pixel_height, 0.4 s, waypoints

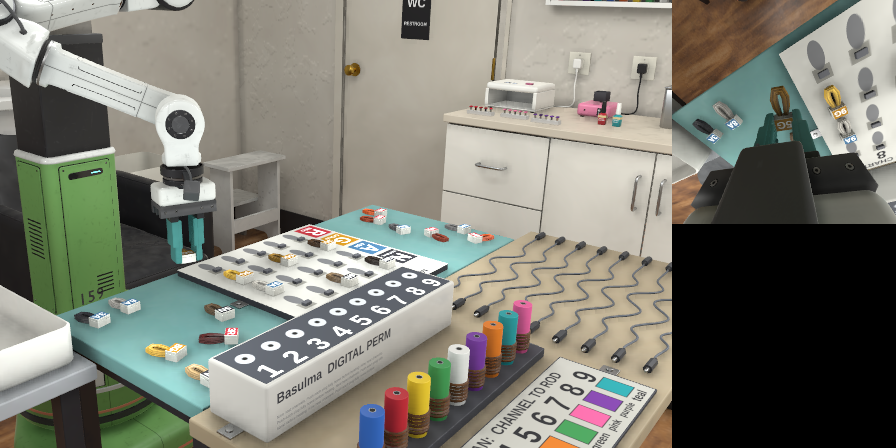R -244 421 1113, 0 100 -1, 86 0 52, 24. Base. Camera 494, 1 31 95, 100 -2 0

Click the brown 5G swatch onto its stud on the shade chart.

R268232077500474500476 B500500500
